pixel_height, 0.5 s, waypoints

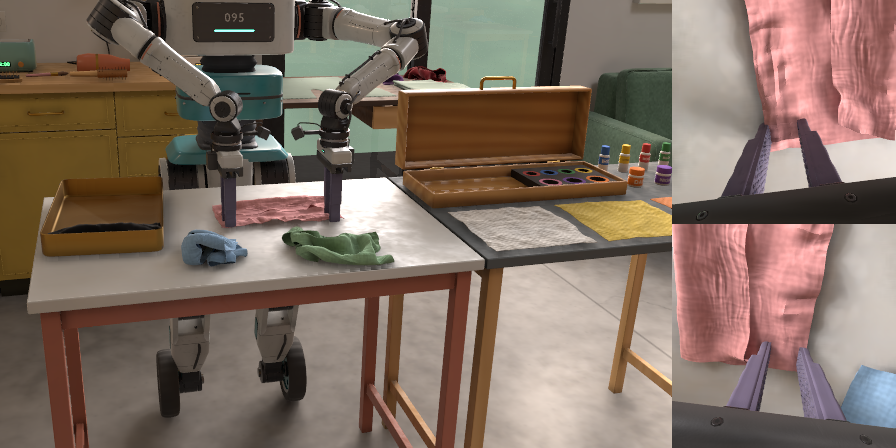R -224 605 1646, 1 100 0, 29 0 -96, 32. L 9 605 1707, 0 100 0, -28 0 96, 32. Base. Camera 618, 1 35 94, 100 -3 0

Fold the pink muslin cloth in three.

R228219012500500500490 L331213011500500500490 B500500500
